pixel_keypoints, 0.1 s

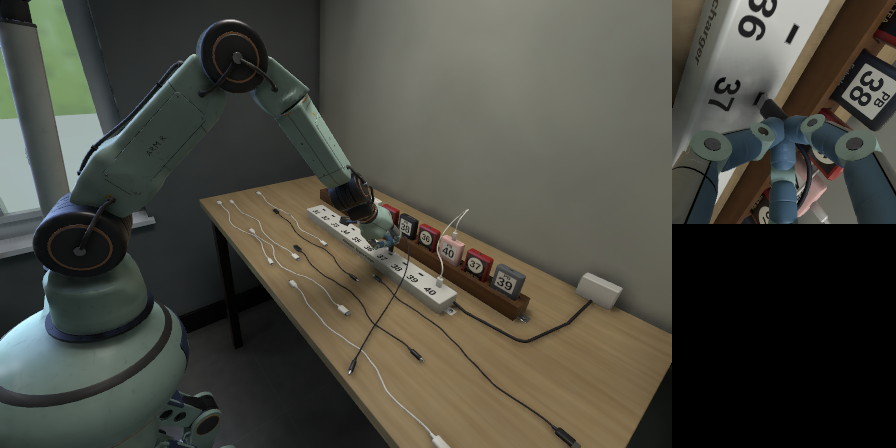R 153 48 911, 49 48 72, 65 -76 6, 0, tips 0 -7 147, 7 3 147, -7 3 146. Base. Camera 556, 3 -88 -48

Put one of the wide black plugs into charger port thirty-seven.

R535495502550529502555521502t500507496i492497496m508496495
